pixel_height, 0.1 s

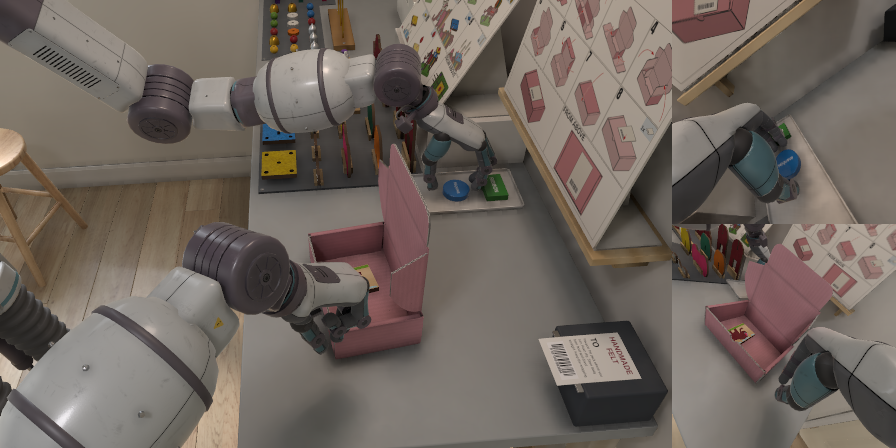R -25 663 503, 0 100 0, 85 0 52, 0, tips 21 45 154, 24 72 155, 8 54 93. L 214 734 927, 1 100 0, -100 1 -2, 63, tips 21 -16 153, 29 -99 155, 5 -99 154. Base. Camera 775, -2 67 74, 100 2 0

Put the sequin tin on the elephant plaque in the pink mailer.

R328336111500500500501t500500500i500500500m500500500 L453184030500500502501t500500500i500500500m500499500 B500500500
